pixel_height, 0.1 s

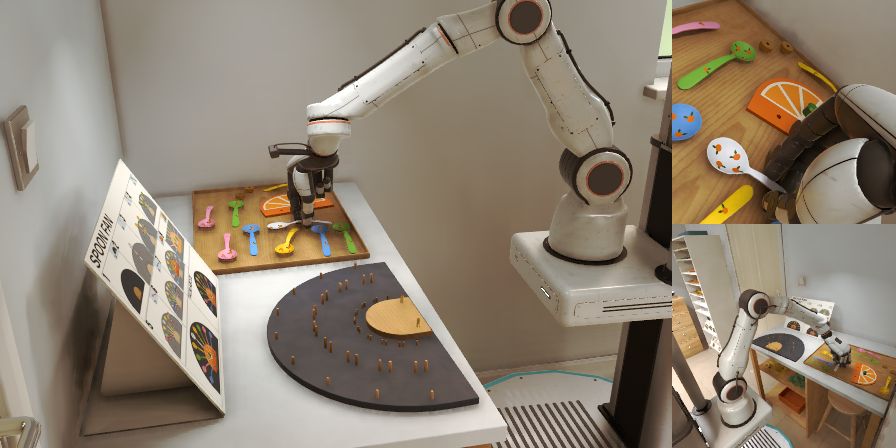R -85 601 1451, -1 100 0, -31 0 95, 7, tips 22 52 176, 33 82 178, 9 81 178, -14 57 90, -30 57 81. Base. Camera 627, -1 39 92, 100 2 0

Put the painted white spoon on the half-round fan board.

R304215029500500500493t501508498i499495498m499495498r500500496l501500497 B500500500
